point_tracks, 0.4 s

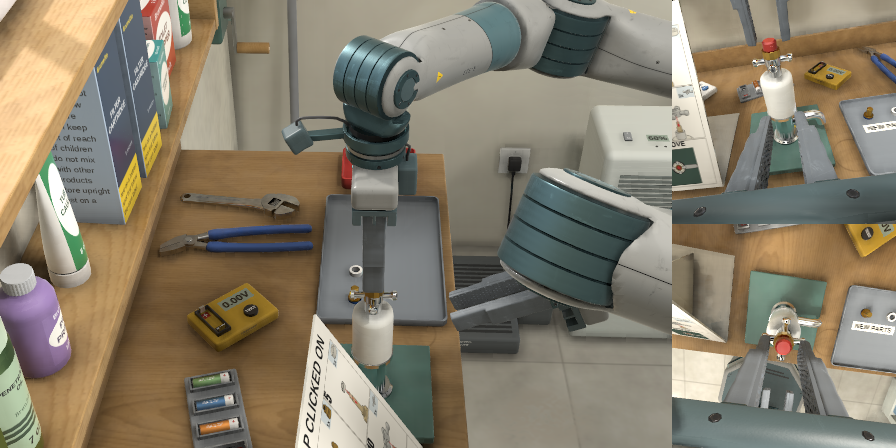R 45 54 1069, 1 78 63, 5 -63 78, 32. L 155 105 1110, -90 31 31, 5 -62 78, 26. Base. Camera 1775, -1 -78 -62
0: (374.0, 187.3, 0.994)
1: (372.3, 284.0, 1.049)
2: (373.0, 254.5, 1.090)
10: (556.1, 279.6, 1.073)
11: (459.9, 295.3, 1.128)
12: (462.0, 321.3, 1.092)
base: (0.000, 0.000, 0.000)

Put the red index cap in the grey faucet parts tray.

0: (373.9, 194.0, 1.000)
1: (372.1, 289.8, 1.055)
2: (372.7, 260.3, 1.096)
10: (556.1, 279.5, 1.073)
11: (459.9, 295.2, 1.128)
12: (462.0, 321.3, 1.092)
